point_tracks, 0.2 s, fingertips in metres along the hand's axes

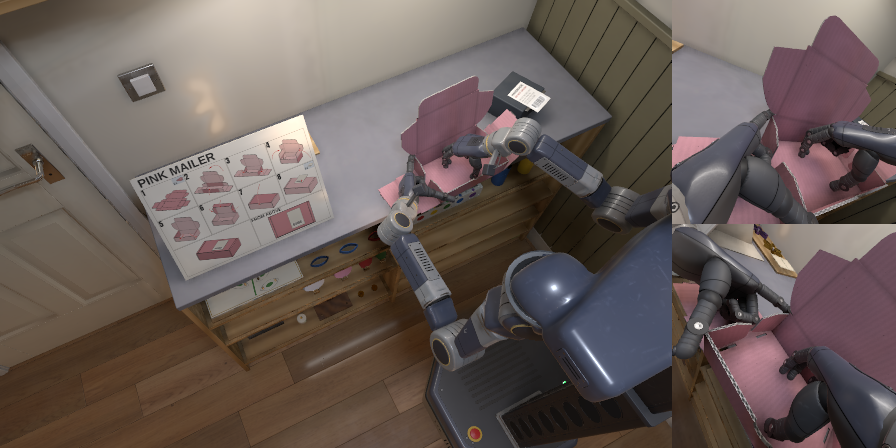R 348 -155 1321, 4 46 89, -82 -49 30, 62, tips 15 8 124, 24 86 125, 6 85 125, -10 40 66, -21 39 60. L 270 -116 1288, 84 -15 53, 44 75 -49, 96, tips 31 32 113, 35 -144 96, 5 -40 64, -10 -37 59, -20 -37 54. Base. Camera 1961, -4 -47 -88
0: (467.8, 141.6, 1.214)
1: (472.3, 174.7, 1.308)
2: (445.9, 161.4, 1.333)
3 thumb: (0.015, 0.008, 0.124)
4 index: (0.024, 0.086, 0.125)
5 middle: (0.006, 0.085, 0.125)
6 ring: (-0.010, 0.040, 0.066)
7 little: (-0.021, 0.039, 0.060)
10: (400.1, 185.3, 1.225)
11: (445.3, 196.0, 1.260)
12: (422.3, 166.0, 1.316)
13 thumb: (0.031, 0.032, 0.113)
14 index: (0.035, -0.144, 0.096)
15 middle: (0.005, -0.040, 0.064)
16 ring: (-0.010, -0.037, 0.059)
17 little: (-0.020, -0.037, 0.054)
base: (0.000, 0.000, 0.000)

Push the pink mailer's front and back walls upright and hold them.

0: (467.0, 144.9, 1.226)
1: (472.1, 177.8, 1.318)
2: (445.4, 164.4, 1.344)
3 thumb: (0.016, 0.010, 0.124)
5 middle: (0.007, 0.091, 0.126)
7 little: (-0.022, 0.039, 0.059)
10: (402.1, 185.7, 1.229)
11: (447.5, 196.1, 1.263)
12: (424.3, 166.6, 1.321)
13 thumb: (0.037, 0.032, 0.113)
14 index: (0.033, -0.142, 0.098)
16 ring: (-0.010, -0.037, 0.058)
17 little: (-0.019, -0.036, 0.054)
